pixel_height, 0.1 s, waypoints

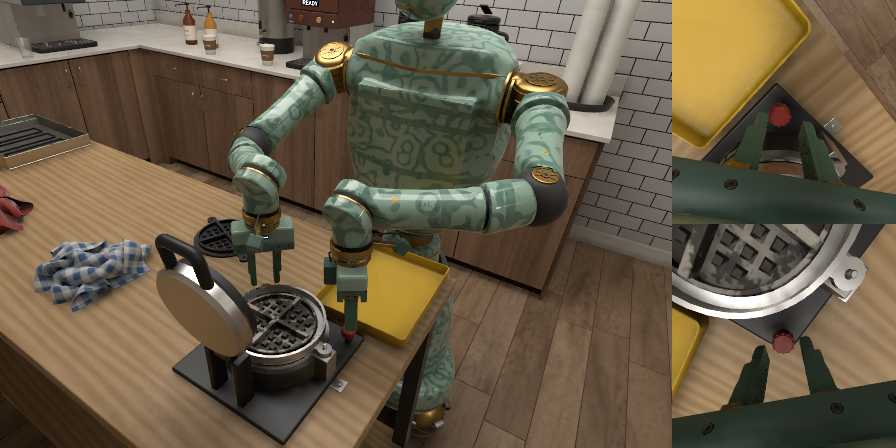R -118 536 651, 0 100 -3, -97 -1 -24, 33. L 46 530 543, 4 100 -7, -1 -7 -100, 33. Base. Camera 604, 2 53 85, 100 -4 0

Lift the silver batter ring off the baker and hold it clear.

R259262098478525503500 L351304108479566482500 B500500500
